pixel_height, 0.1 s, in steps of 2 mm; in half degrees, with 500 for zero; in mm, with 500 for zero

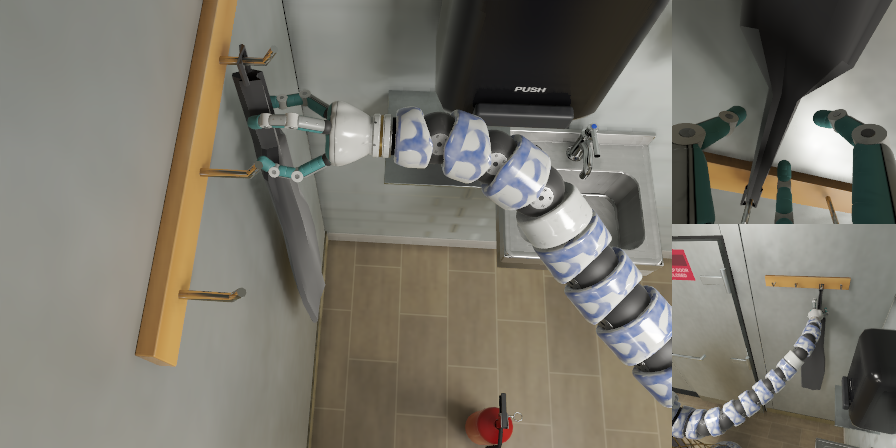R -133 726 422, -100 0 8, -7 -23 -97, 83, tips 0 -55 146, 39 23 146, -42 24 146. Camera 2448, -4 93 36, 100 5 0

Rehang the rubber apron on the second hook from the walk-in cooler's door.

R269129862500500497485t500528495i465482487m532482490
